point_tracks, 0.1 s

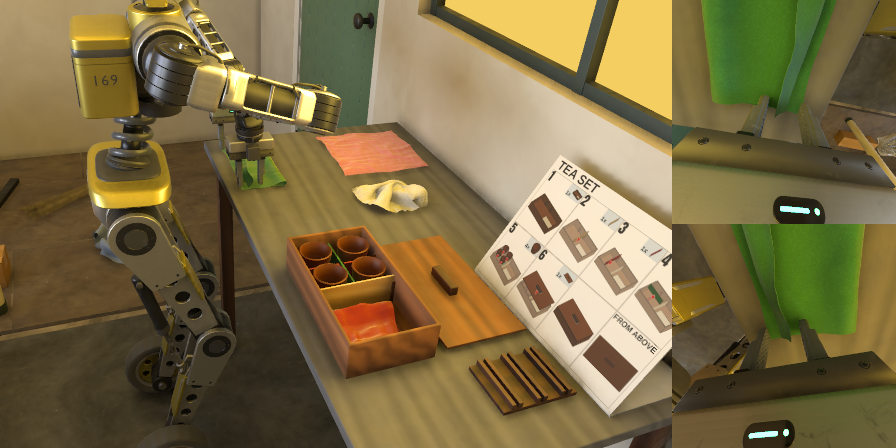R -220 -113 1615, -6 84 54, 94 -14 32, 42. L -297 -228 1787, -7 84 54, -93 13 -33, 42. Base. Camera 803, 7 -84 -53
0: (248.7, 136.2, 1.551)
1: (237.2, 180.4, 1.605)
2: (260.9, 177.7, 1.625)
10: (229.5, 102.6, 1.723)
11: (219.4, 143.5, 1.777)
12: (241.0, 141.6, 1.797)
base: (0.000, 0.000, 0.000)

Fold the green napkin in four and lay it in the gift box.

0: (247.8, 136.3, 1.550)
1: (236.4, 180.5, 1.604)
2: (260.1, 177.8, 1.624)
10: (229.0, 102.7, 1.722)
11: (218.9, 143.6, 1.776)
12: (240.5, 141.6, 1.797)
